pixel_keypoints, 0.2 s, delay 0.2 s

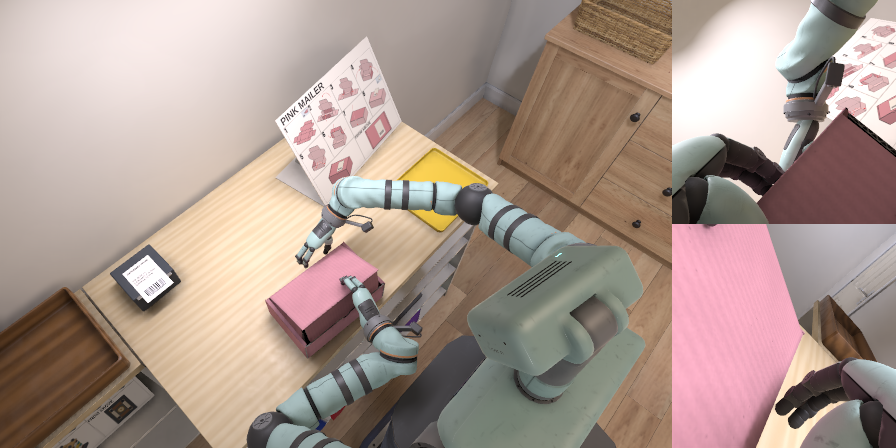R -52 85 1205, -12 63 77, -77 43 -47, 54, tips 12 6 104, 18 73 105, 3 73 105. L 39 162 1095, -33 -5 94, 41 89 19, 51, tips 13 -9 105, 18 -73 105, 4 -72 106. Base. Camera 1131, -2 -54 -84

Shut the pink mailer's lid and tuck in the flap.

R483505500491537502466559499t500499500i500500500m500500500 L539632523525636521511594521t500503500i500499500m499498500
